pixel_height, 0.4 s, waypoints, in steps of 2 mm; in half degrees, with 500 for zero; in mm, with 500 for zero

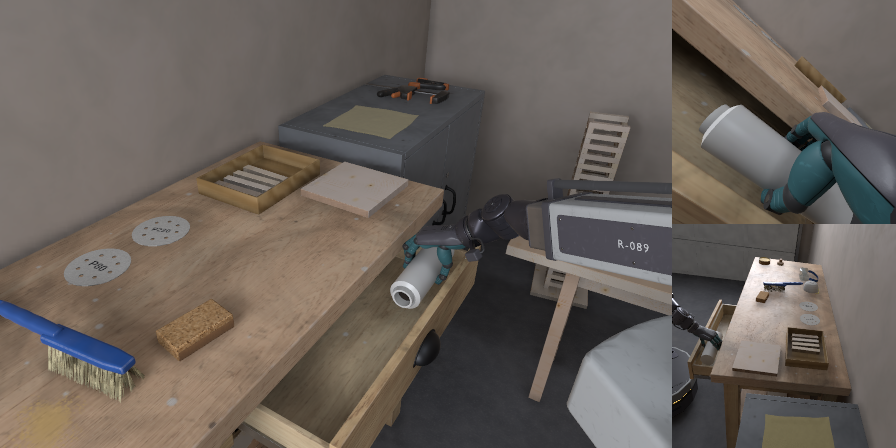R 190 656 875, -16 98 10, -83 -19 53, 61, tips 15 8 123, 21 83 123, 4 84 123, -12 84 120, -28 89 104. Camera 1470, 0 52 85, 100 0 0

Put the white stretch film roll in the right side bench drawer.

R417278392502500502485t500531493i499478498m500489498r500495500l500500500
